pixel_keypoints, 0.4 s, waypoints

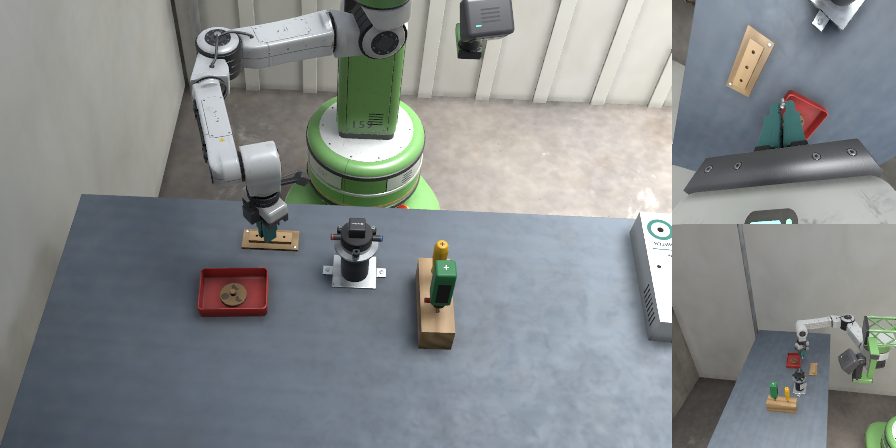R -148 20 1697, -1 62 79, 64 61 -47, 8. Base. Camera 2344, 2 -62 -78

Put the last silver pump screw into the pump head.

R473466453469518453478524458 B500500500
